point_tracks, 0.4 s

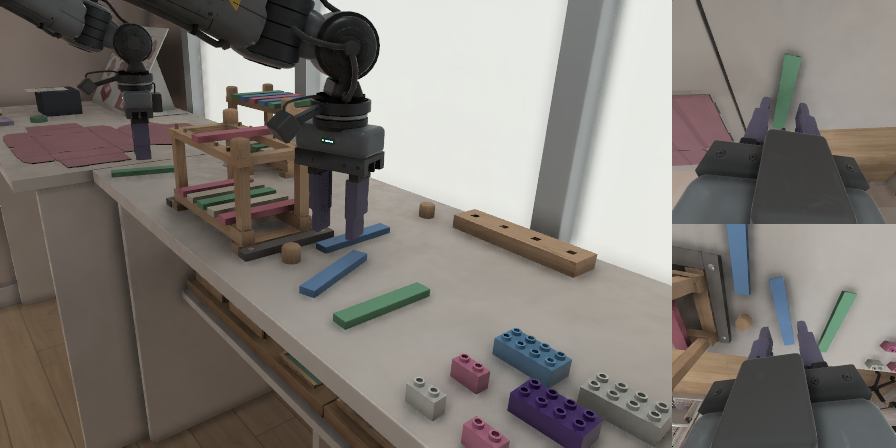R 2 -1 651, -2 93 36, 85 21 -49, 38. L -393 -148 1071, -2 93 36, 39 34 -85, 38. Base. Camera 308, 2 -93 -36
0: (339.0, 125.5, 0.608)
1: (317.2, 217.7, 0.665)
2: (356.8, 227.6, 0.637)
10: (134.7, 89.5, 1.028)
11: (142.7, 153.3, 1.046)
12: (140.3, 146.8, 1.096)
base: (0.000, 0.000, 0.000)

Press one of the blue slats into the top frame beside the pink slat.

0: (338.5, 146.3, 0.614)
1: (317.0, 235.7, 0.672)
2: (356.2, 246.3, 0.644)
10: (134.7, 89.6, 1.027)
11: (142.6, 153.4, 1.046)
12: (140.3, 146.9, 1.096)
